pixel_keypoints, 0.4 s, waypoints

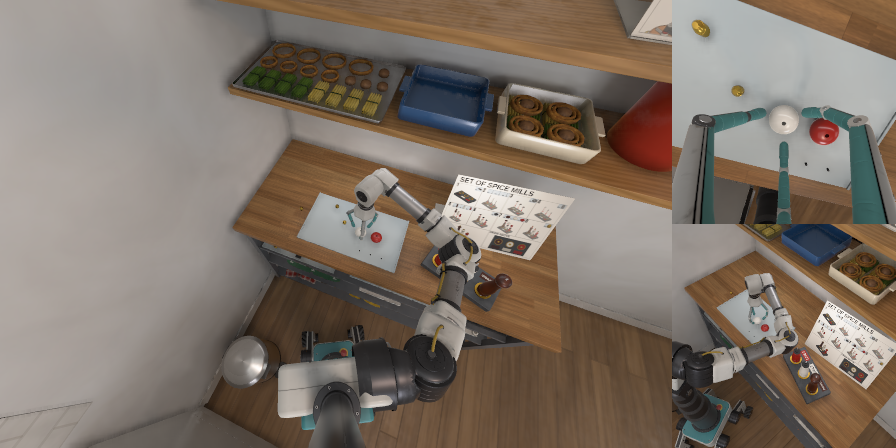R 112 25 1089, 1 48 88, 83 49 -28, 62, tips 0 -38 199, 33 19 200, -33 19 199. Base. Camera 1011, 0 -48 -88

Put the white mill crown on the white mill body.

R526489514515502515533518512t500501500i500500500m500500500 B500500500
